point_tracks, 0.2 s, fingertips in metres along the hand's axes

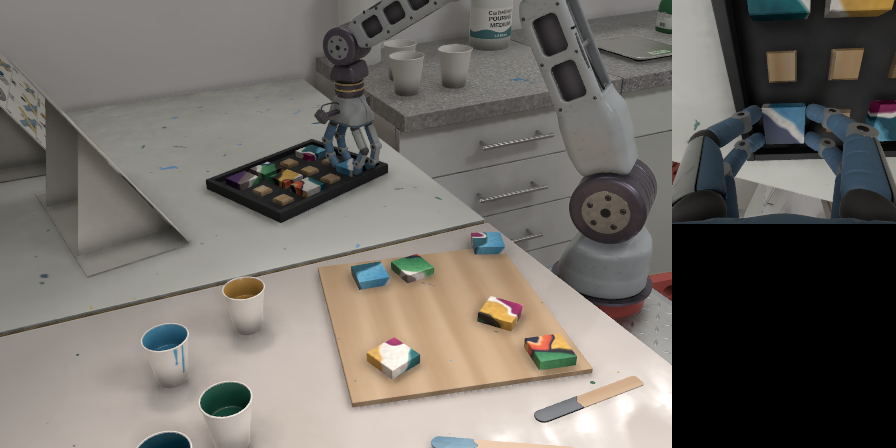R 34 -131 1445, 4 88 47, -70 -31 65, 48, tips 18 -32 146, 18 32 146, -18 32 146, -18 -32 146. Camera 1484, -5 -88 -47
0: (349.3, 107.0, 1.389)
1: (362.8, 165.5, 1.423)
2: (340.0, 157.5, 1.467)
3 thumb: (0.018, -0.032, 0.146)
4 index: (0.018, 0.032, 0.146)
5 middle: (-0.018, 0.032, 0.146)
6 ring: (-0.018, -0.032, 0.146)

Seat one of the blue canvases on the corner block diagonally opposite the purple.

0: (349.2, 105.2, 1.386)
1: (363.7, 164.2, 1.418)
2: (339.1, 155.6, 1.466)
3 thumb: (0.018, -0.034, 0.146)
4 index: (0.018, 0.035, 0.146)
5 middle: (-0.018, 0.035, 0.146)
6 ring: (-0.018, -0.034, 0.146)
